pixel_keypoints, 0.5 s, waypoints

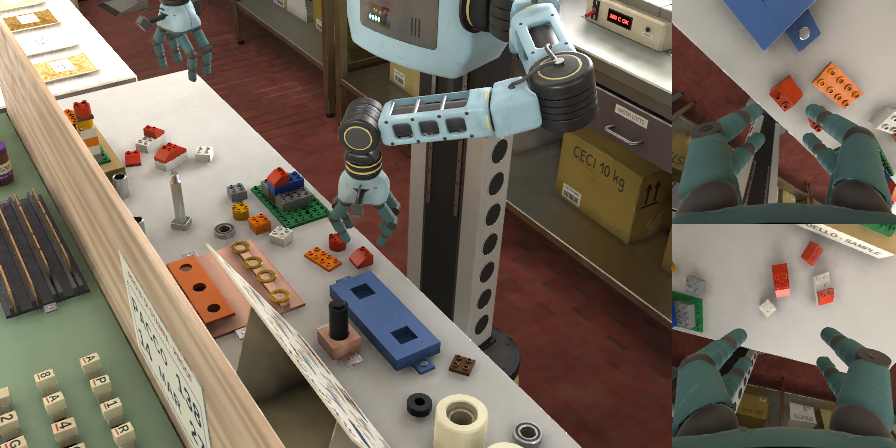R -305 -319 1704, 3 82 57, -73 -37 57, 77, tips 18 -47 131, 19 46 131, -19 46 131, -19 -46 131. L 50 11 1467, 4 74 67, -98 -9 15, 44, tips 19 30 131, 19 -30 131, -19 -30 131, -19 30 131. Base. Camera 899, -2 -82 -57

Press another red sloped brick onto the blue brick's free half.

R339176502368267507326255497t500500500i500499500m500500500r500500499 L529431494505516487540499510t500500500i500500500m500500500r500500500 B500500500
